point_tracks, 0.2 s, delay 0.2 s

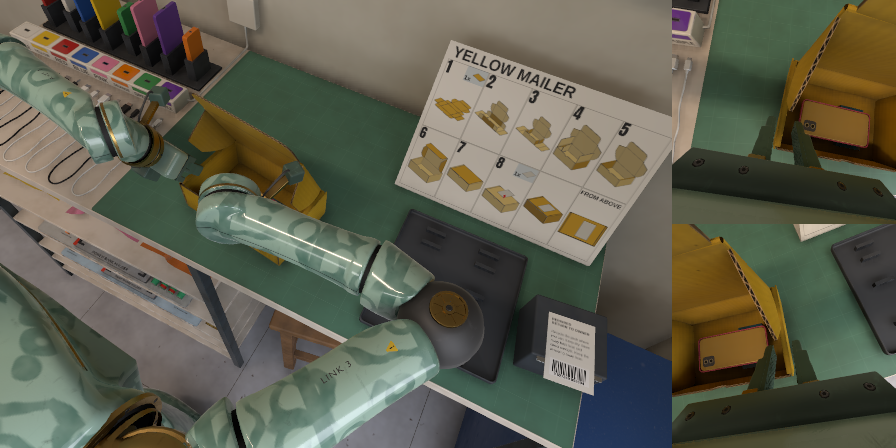R -84 0 757, 24 9 97, 83 49 -25, 24. L -272 -109 812, 23 9 97, 83 50 -24, 24. Base. Camera 747, 7 -54 -84
0: (257.3, 215.8, 0.641)
1: (276.0, 216.9, 0.762)
2: (296.4, 229.3, 0.751)
10: (146.4, 147.4, 0.696)
11: (197.0, 169.6, 0.807)
12: (179.4, 158.4, 0.817)
base: (0.000, 0.000, 0.000)

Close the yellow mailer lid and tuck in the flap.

0: (259.6, 215.5, 0.632)
1: (277.9, 216.7, 0.753)
2: (298.7, 229.3, 0.742)
10: (144.7, 142.9, 0.697)
11: (195.2, 167.6, 0.807)
12: (177.6, 156.6, 0.818)
